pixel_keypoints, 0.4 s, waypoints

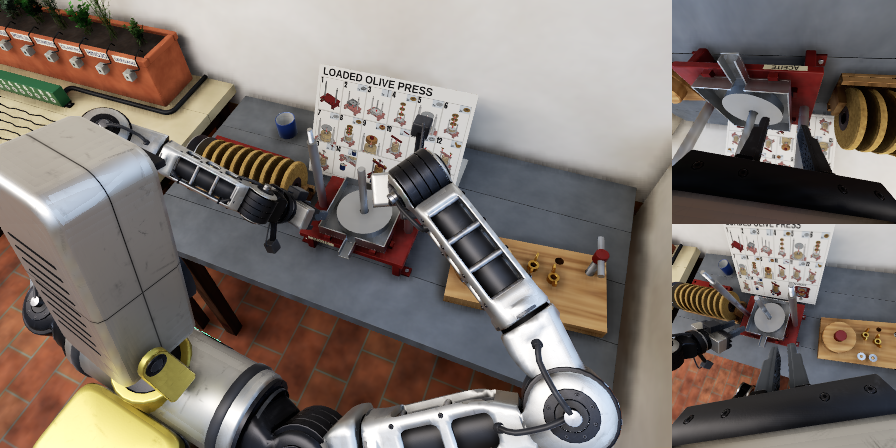R 114 -51 768, 6 1 100, 100 -8 -6, 12. L -50 -32 1061, 47 2 88, -78 -46 43, 40. Base. Camera 999, -9 -58 -81

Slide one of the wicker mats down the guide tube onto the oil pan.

R573443501 L448474500468469500487487500 B545505610
